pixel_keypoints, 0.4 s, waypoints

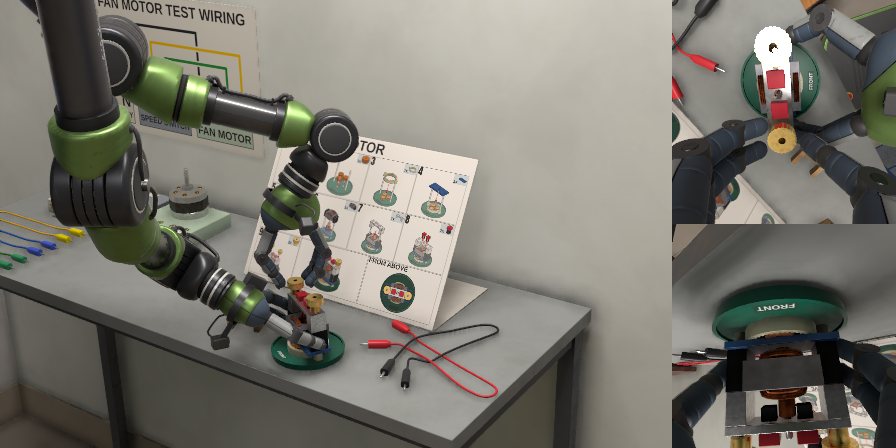R -52 163 1684, 75 38 54, -42 -35 84, 83, tips 0 -51 145, 12 49 147, -12 49 146. L -65 82 1689, 3 92 39, -96 13 -23, 28, tips 0 23 146, 12 -22 146, -12 -22 146. Base. Camera 855, -4 -92 -39

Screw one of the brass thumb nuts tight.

R405614500478672504455636496t500531497i500476498m500475497 L454471500446579501469574499t500496499i500508500m500505500 B500500500
